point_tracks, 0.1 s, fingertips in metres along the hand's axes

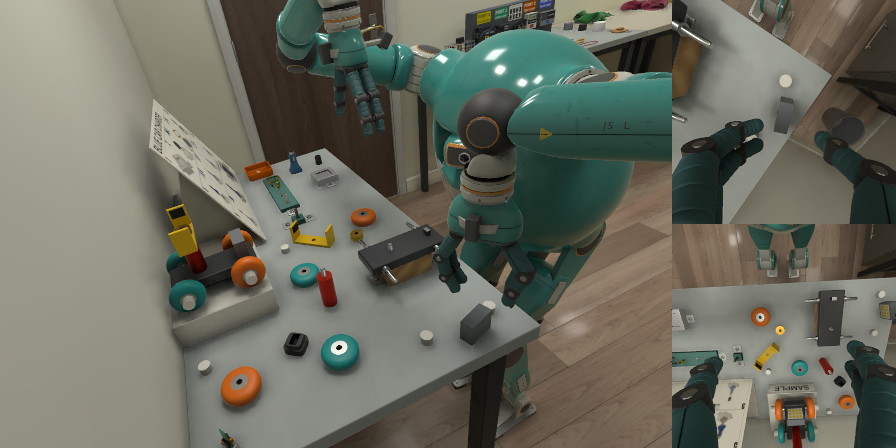R 36 -195 684, 16 83 54, 38 45 -81, 126, tips 0 -75 146, 12 74 147, -12 74 147. L 202 88 528, 14 85 52, 76 24 -60, 54, tips 0 41 146, 12 -29 147, -12 -29 147. Base. Camera 489, -16 -82 -54
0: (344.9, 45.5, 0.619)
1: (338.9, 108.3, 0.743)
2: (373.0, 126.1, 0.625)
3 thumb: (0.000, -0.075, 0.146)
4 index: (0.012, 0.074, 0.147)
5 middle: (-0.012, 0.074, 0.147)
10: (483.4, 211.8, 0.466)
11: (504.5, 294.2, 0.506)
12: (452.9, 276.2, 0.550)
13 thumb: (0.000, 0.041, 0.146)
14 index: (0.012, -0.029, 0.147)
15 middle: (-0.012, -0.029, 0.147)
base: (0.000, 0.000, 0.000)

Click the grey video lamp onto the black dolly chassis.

10: (481.6, 221.4, 0.472)
11: (497.5, 300.6, 0.515)
12: (458.2, 282.7, 0.556)
13 thumb: (0.000, 0.030, 0.146)
14 index: (0.012, -0.026, 0.147)
15 middle: (-0.012, -0.026, 0.147)
